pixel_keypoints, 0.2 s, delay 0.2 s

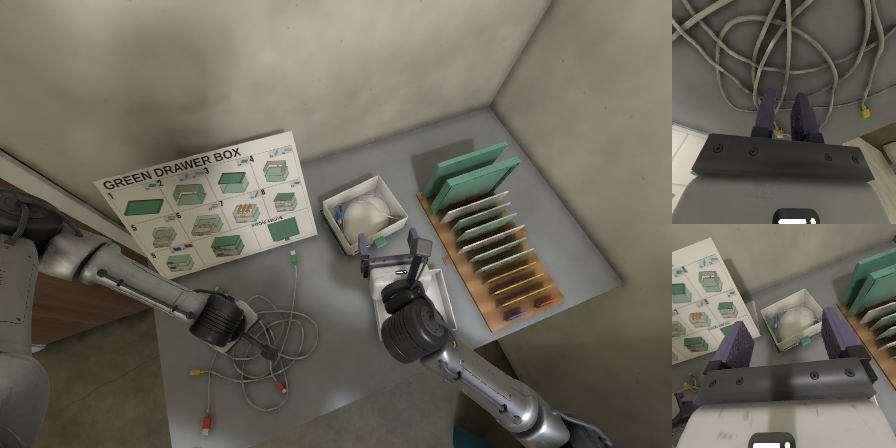R 96 33 572, -11 -73 67, 99 -11 5, 85. L -216 247 718, 0 41 91, -67 68 -30, 22. Base. Head 17 66. Camera 803, 0 -41 -91

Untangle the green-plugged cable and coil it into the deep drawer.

R567611499 L394648543404666537416646536 B500500500
